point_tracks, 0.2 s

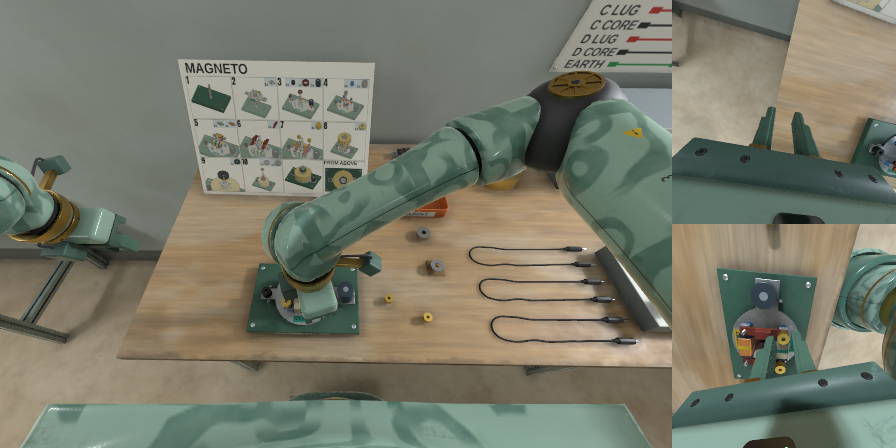R -36 135 474, 0 57 82, 29 78 -55, 23. L -381 38 481, -1 33 94, 100 0 1, 24. Base. Head 0 55. Camera 537, 0 -57 -82
0: (309.2, 270.5, 0.376)
1: (311.7, 288.6, 0.486)
2: (317.9, 311.5, 0.463)
10: (55.9, 221.5, 0.368)
11: (133.5, 244.3, 0.481)
12: (108.7, 244.4, 0.481)
base: (0.000, 0.000, 0.000)
head: (0.000, 0.962)

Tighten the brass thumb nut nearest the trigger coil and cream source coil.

0: (309.8, 270.5, 0.376)
1: (307.4, 291.1, 0.484)
2: (323.4, 308.6, 0.466)
10: (56.1, 221.4, 0.368)
11: (133.6, 244.3, 0.481)
12: (108.8, 244.3, 0.481)
